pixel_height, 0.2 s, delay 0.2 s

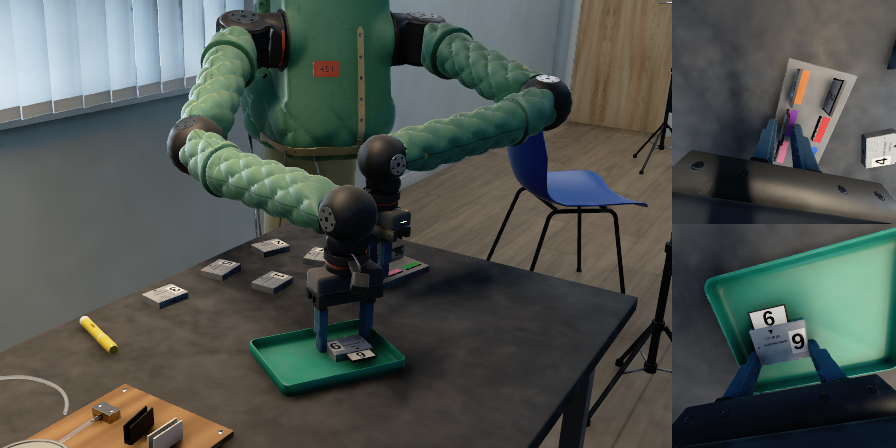R 29 597 1138, 0 100 0, -90 0 -44, 64. L 93 575 1379, 0 100 0, -70 0 71, 20. Camera 615, 1 33 94, 100 -3 0

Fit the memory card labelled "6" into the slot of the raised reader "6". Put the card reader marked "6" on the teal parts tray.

R342339017500500500512 L376268039500500501480
